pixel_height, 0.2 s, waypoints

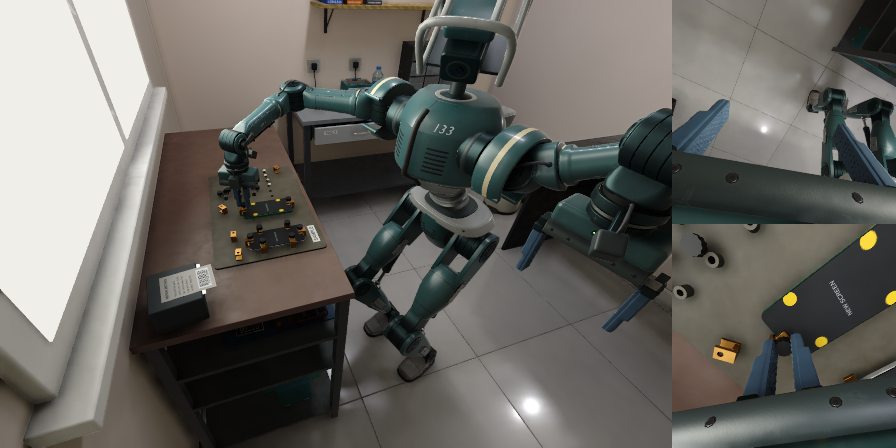R -273 598 846, 0 100 0, 100 0 -9, 16. L 329 331 288, 0 100 0, -54 0 84, 110. Base. Camera 649, 2 62 78, 100 -4 0

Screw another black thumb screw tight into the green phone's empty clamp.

R242202051501502499515 L565288318 B500500500
